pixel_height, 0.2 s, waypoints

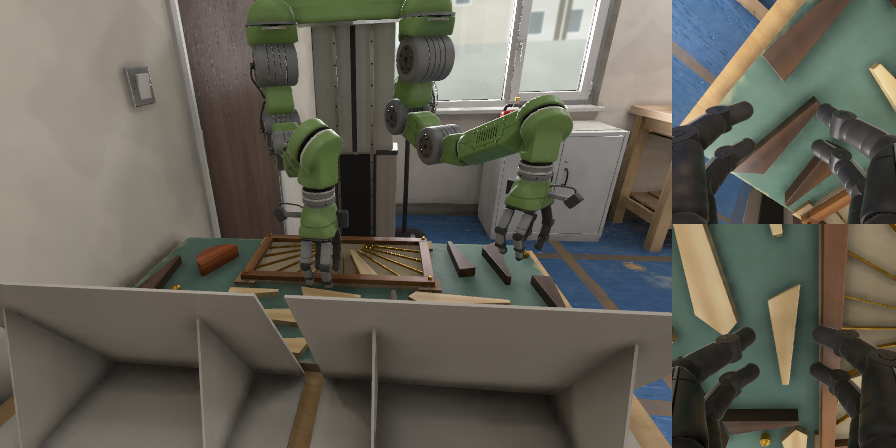R -41 393 641, 0 100 0, 20 0 98, 47, tips 19 -31 147, 18 32 146, -18 31 147, -18 -31 147. L 372 377 696, 0 100 0, -82 0 -57, 53, tips 18 35 146, 18 -34 146, -18 -34 146, -18 34 147. Base. Camera 472, -2 41 91, 100 4 0

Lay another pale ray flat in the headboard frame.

R323274072500500500501t500500500i500500500m500501500r500499500 L521244095500500500501t500500500i500500500m500500500r500500500 B500500500
